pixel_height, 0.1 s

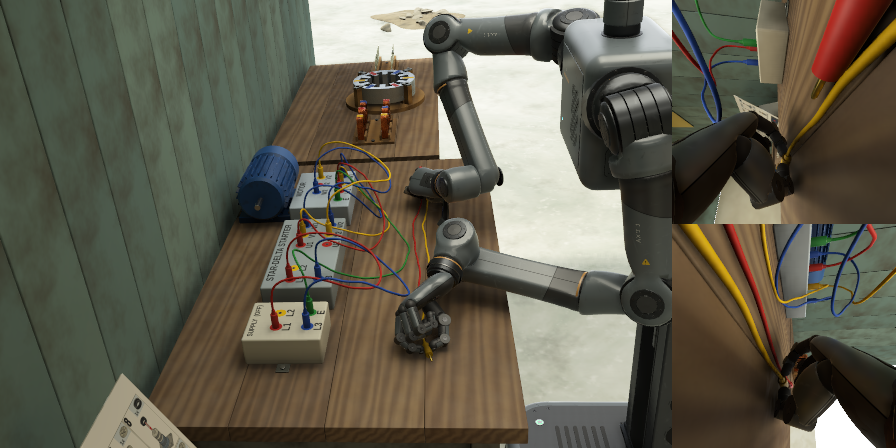R 151 808 1628, 27 64 72, -83 -22 51, 5, tips 17 33 107, 26 65 109, 6 44 74, -13 40 67. L 79 807 1024, 12 64 -76, 92 21 32, 1, tips 17 -33 107, 25 -56 109, 6 -44 69, -13 -41 62. Base. Camera 814, -5 47 88, 100 10 0

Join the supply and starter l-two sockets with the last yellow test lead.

R430196004500500499497t500503499i500500501m500500501r500500499 L426352006500500500499t502492498i500508496m500500498r500500499 B500500500
